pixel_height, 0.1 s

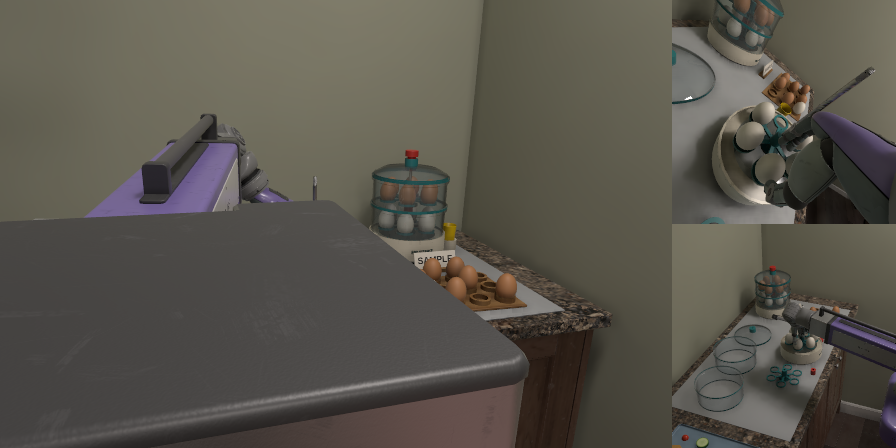R -88 317 915, 0 100 0, 98 0 21, 53, tips 15 14 122, 24 82 123, 6 81 123, -9 31 78, -18 32 70. Base. Camera 440, 1 27 96, 100 -3 0

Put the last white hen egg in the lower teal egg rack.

R286242143500497500501t500499500i500500500m500500500r500500499l500500500
